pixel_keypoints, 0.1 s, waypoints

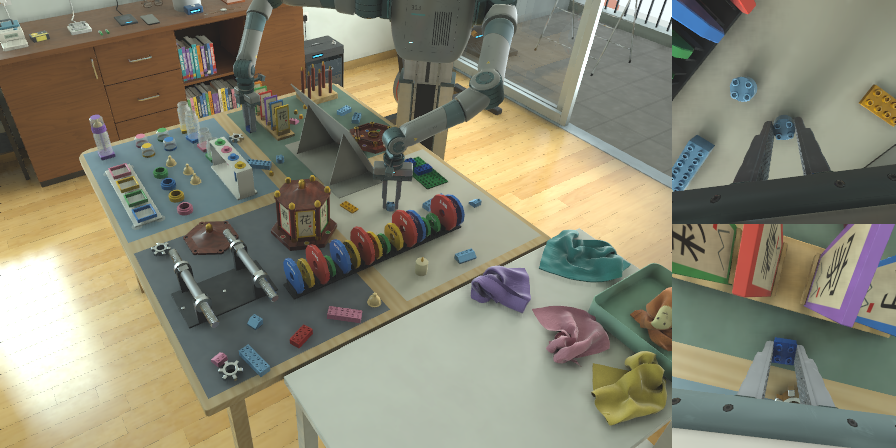R -361 -411 2414, 0 77 64, 63 49 -60, 31. L 191 -69 1999, 0 77 64, -100 -6 8, 30. Base. Camera 2024, 0 -77 -64

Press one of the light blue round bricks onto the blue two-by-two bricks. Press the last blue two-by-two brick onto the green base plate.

R411316500412351499417356502 L555427500550469499556470500 B500500500
